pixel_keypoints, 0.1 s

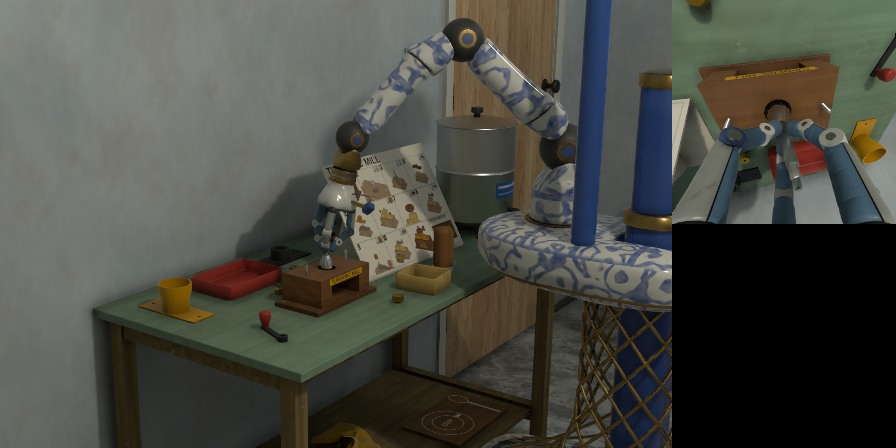R -19 49 2218, -22 95 20, -92 -14 -35, 6, tips 0 -11 146, 9 6 146, -10 6 147. Base. Camera 750, 0 -97 -26

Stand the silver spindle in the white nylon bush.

R502455500497533501483530499t500499500i501500500m499500500 B500500500
